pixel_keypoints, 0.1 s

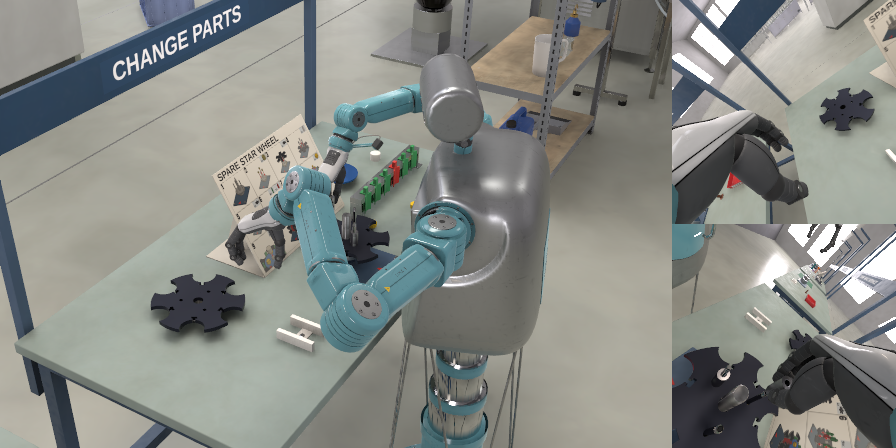R -12 -57 2247, -1 84 54, -58 43 -69, 11, tips 15 32 124, 22 57 125, 4 58 125. L -154 71 1746, -2 84 54, 96 15 -21, 60, tips 15 -9 124, 21 -85 125, 4 -84 125. Base. Camera 1348, 1 -84 -54

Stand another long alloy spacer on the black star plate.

R495408502497467500492472503t501512496i499492497m500497499 L421475500443556500403546501t500500500i500500500m500499500 B500500500
